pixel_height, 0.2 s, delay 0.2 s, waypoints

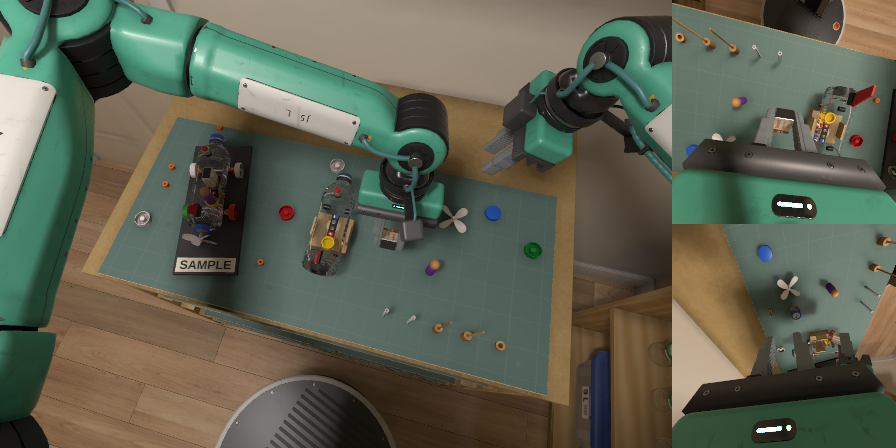R 220 480 300, -29 95 8, -26 0 -97, 26. L 71 563 202, -6 96 -27, -97 0 22, 25. Base. Camera 700, -2 93 38, 100 3 0

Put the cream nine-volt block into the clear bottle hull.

R492156220 L373225142476454500475 B501500499
